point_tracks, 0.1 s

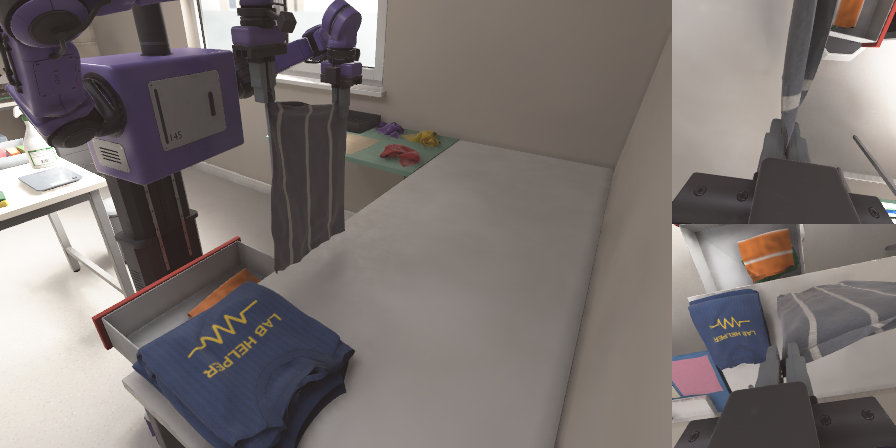R -142 -256 746, 0 86 51, 58 -41 70, 10. L 13 -291 977, 0 86 51, -81 -30 50, 7. Base. Camera 1416, 0 -86 -50
0: (257.5, 26.4, 0.685)
1: (258.3, 95.7, 0.735)
2: (269.2, 93.1, 0.756)
10: (340.3, 61.9, 0.916)
11: (335.6, 110.8, 0.983)
12: (344.2, 112.3, 0.970)
base: (0.000, 0.000, 0.000)

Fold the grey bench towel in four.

0: (259.5, 29.7, 0.684)
1: (261.5, 98.5, 0.737)
2: (269.6, 96.5, 0.753)
10: (341.9, 66.5, 0.919)
11: (337.1, 114.9, 0.987)
12: (345.4, 116.5, 0.974)
